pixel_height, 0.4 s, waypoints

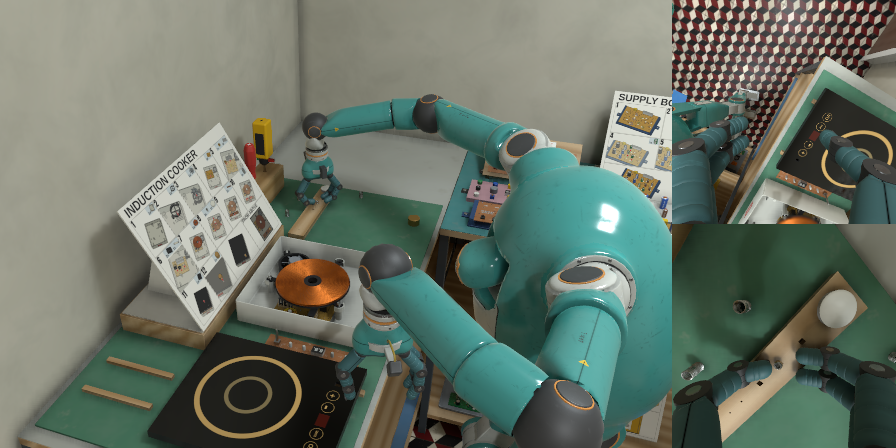R -43 957 1551, 2 100 2, 90 -3 44, 22, tips 0 -20 129, 12 19 131, -12 19 131. L 74 778 708, 1 100 0, -99 1 -12, 78, tips 0 48 146, 12 -47 147, -12 -47 147. Base. Camera 976, 0 55 83, 100 -1 0

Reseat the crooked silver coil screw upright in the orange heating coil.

R319201020501500499501t500500501i500500500m500500500 L380387198500500500501t500500500i500500500m500499500 B500500500
